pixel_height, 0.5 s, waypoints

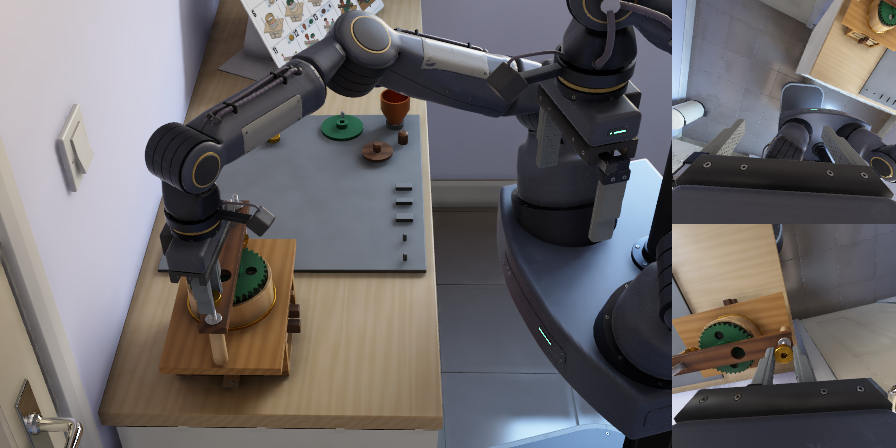R -197 855 868, 1 100 0, -18 1 -98, 25. L 211 577 719, 0 100 0, -25 0 97, 110. Base. Camera 1070, -2 65 76, 100 4 0

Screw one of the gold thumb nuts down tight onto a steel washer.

R209301204500500500475 L572189493500500500500 B500500500
